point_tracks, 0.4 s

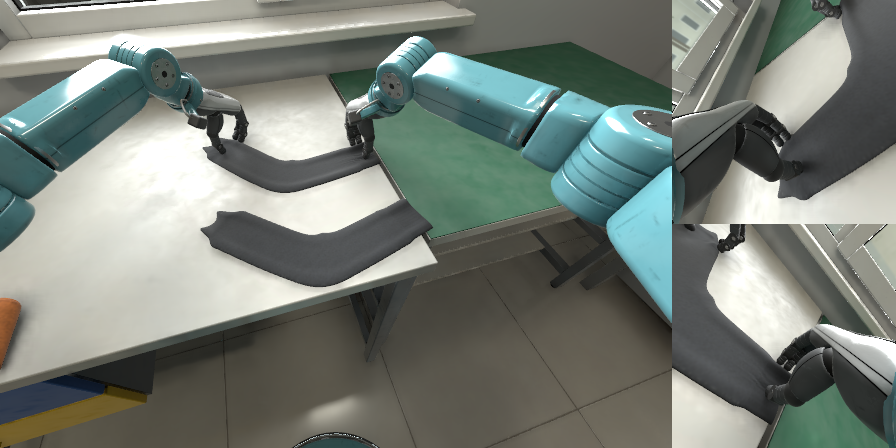R 52 -171 613, 3 61 79, -40 -72 57, 35, tips 15 20 124, 21 70 125, 4 71 125. L -235 -184 622, -12 56 82, -53 67 -53, 36, tips 15 -20 124, 21 -72 125, 4 -71 125. Base. Head 0 52. Camera 1193, 0 -62 -79
0: (361.4, 91.6, 0.518)
1: (364.6, 152.5, 0.597)
2: (353.3, 138.4, 0.629)
3: (0.015, 0.020, 0.124)
4: (0.021, 0.070, 0.125)
5: (0.004, 0.071, 0.125)
10: (217.7, 90.1, 0.524)
11: (220.5, 147.5, 0.608)
12: (238.7, 134.7, 0.637)
13: (0.015, -0.020, 0.124)
14: (0.021, -0.072, 0.125)
15: (0.004, -0.071, 0.125)
base: (0.000, 0.000, 0.000)
head: (0.002, 0.907)

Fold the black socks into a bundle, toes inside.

0: (361.4, 91.9, 0.519)
1: (363.1, 150.8, 0.602)
2: (354.5, 140.1, 0.626)
3: (0.015, 0.026, 0.124)
4: (0.021, 0.062, 0.125)
5: (0.004, 0.062, 0.125)
10: (217.9, 90.6, 0.525)
11: (222.9, 146.3, 0.612)
12: (236.8, 136.5, 0.635)
13: (0.015, -0.027, 0.125)
14: (0.021, -0.064, 0.125)
15: (0.004, -0.065, 0.125)
